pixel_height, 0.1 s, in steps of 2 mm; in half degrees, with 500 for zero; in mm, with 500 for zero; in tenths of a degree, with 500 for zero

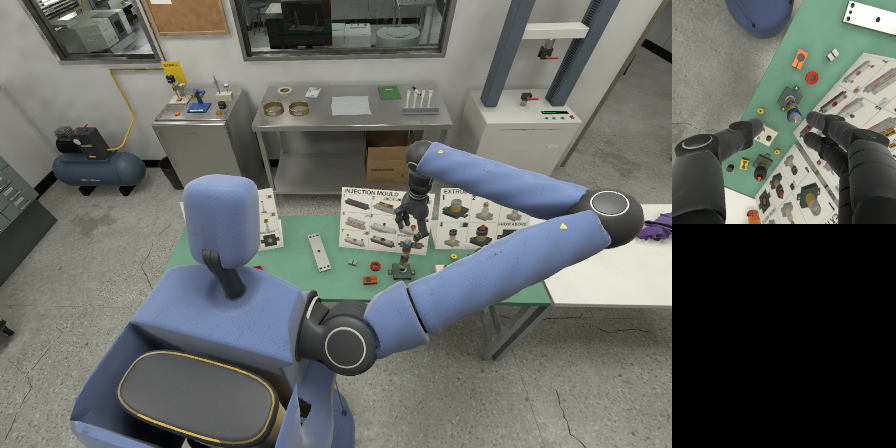R 246 888 757, 1 100 1, -43 -1 90, 55, tips 0 -39 176, 15 38 178, -15 38 178. Base. Camera 2012, -3 74 67, 100 3 0

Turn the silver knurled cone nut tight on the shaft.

done
